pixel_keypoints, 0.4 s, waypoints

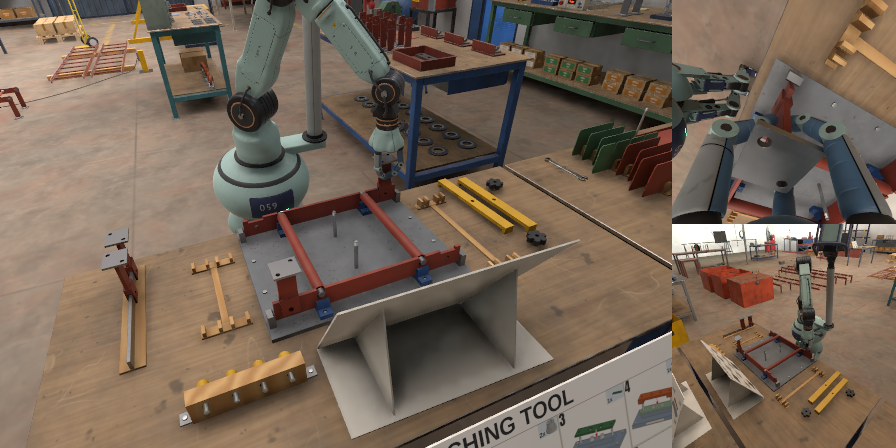R 143 -142 1148, 4 79 61, 35 56 -75, 3, tips 0 -16 145, 8 2 143, -3 2 144. Base. Camera 676, -4 -81 -58

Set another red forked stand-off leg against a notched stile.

R550366499545421501551428495t502524485i491493494m512478484 B500500500
